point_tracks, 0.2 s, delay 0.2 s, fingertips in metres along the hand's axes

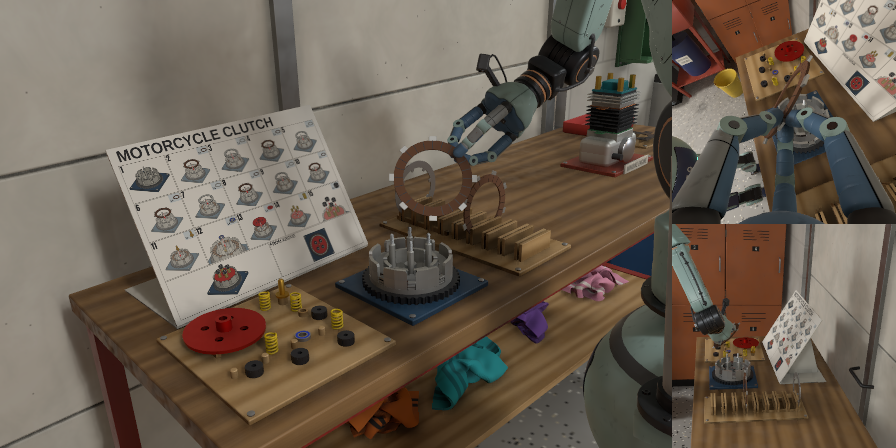R 198 -114 987, -75 64 -16, 0 24 97, 0, tips 0 -9 146, 6 5 145, -5 5 146. Base. Camera 1334, -6 -93 -37
0: (511.5, 105.2, 1.006)
1: (460.2, 149.1, 0.977)
2: (457.7, 153.6, 0.996)
3 thumb: (0.000, -0.009, 0.146)
4 index: (0.006, 0.005, 0.145)
5 middle: (-0.005, 0.005, 0.146)
base: (0.000, 0.000, 0.000)

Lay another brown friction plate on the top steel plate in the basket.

0: (514.9, 141.5, 0.985)
1: (445.9, 165.1, 0.969)
2: (447.1, 175.8, 0.987)
3 thumb: (0.000, 0.007, 0.138)
4 index: (-0.009, -0.006, 0.134)
5 middle: (0.011, -0.007, 0.133)
